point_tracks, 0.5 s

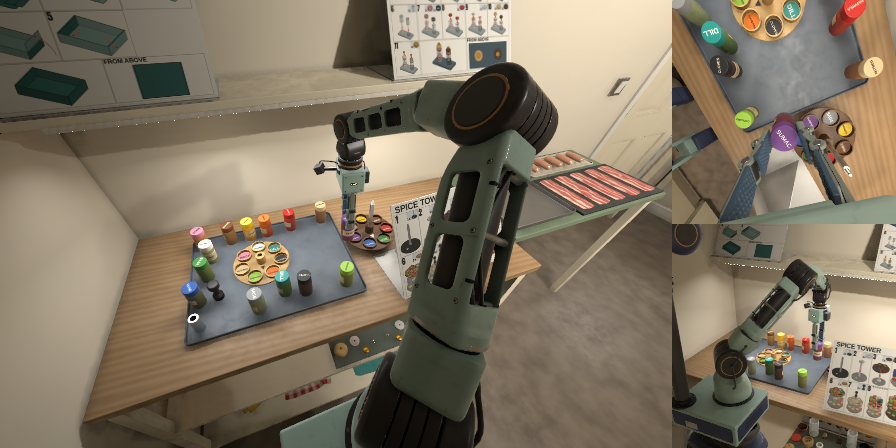R 37 -19 786, 0 75 67, -18 -66 73, 42. Base. Head -20 43. Camera 1577, 0 -73 -68
0: (348.3, 183.6, 0.706)
1: (349.2, 223.4, 0.763)
2: (344.9, 210.5, 0.809)
base: (0.000, 0.000, 0.000)
head: (-0.353, 0.745)

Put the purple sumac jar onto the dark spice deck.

0: (356.9, 184.5, 0.791)
1: (356.9, 219.2, 0.853)
2: (353.2, 209.2, 0.891)
head: (-0.352, 0.745)
